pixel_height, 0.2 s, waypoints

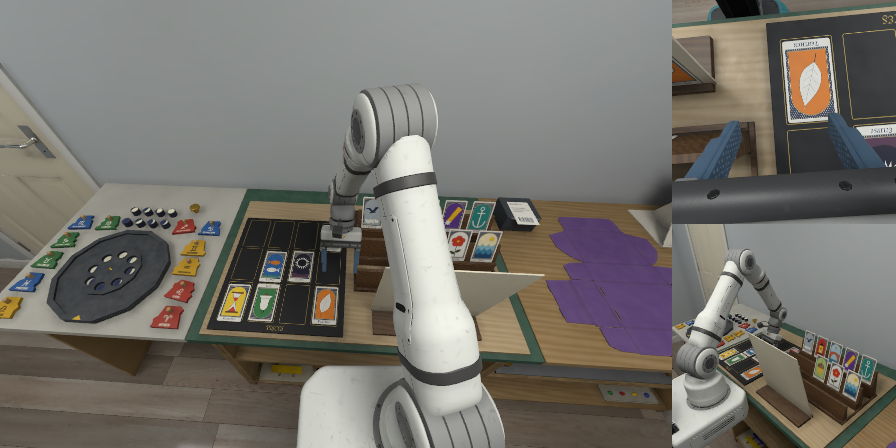R 11 686 446, -3 88 -48, -100 -1 6, 79. Base. Head 0 48. Camera 804, 0 74 67, 100 0 0

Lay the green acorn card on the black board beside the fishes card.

R354257147514500499500 B500500500 E501500
